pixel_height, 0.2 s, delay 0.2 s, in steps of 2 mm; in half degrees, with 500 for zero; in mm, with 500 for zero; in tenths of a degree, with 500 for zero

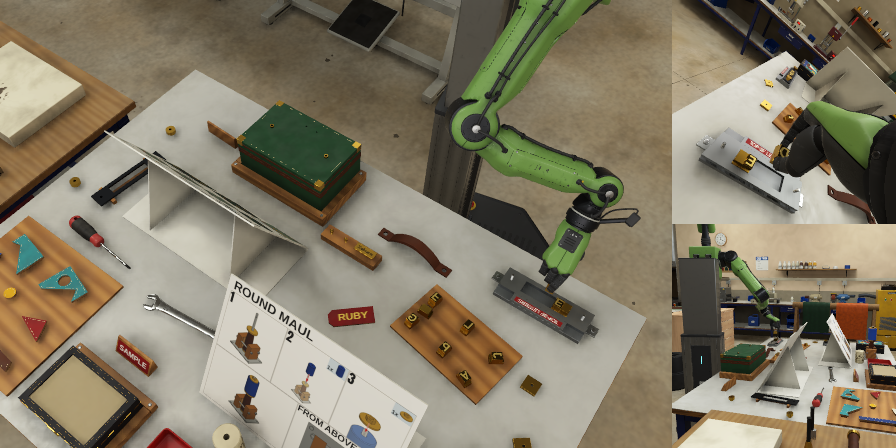R 442 1226 730, -5 100 -2, -58 -5 -81, 7, tips 15 32 124, 15 64 125, 7 44 63, -10 42 56. Base. Camera 2150, -1 81 58, 100 1 0

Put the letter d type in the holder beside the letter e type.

R559280462501501499493t501511497i502489497m500500500r500500500 B500500500
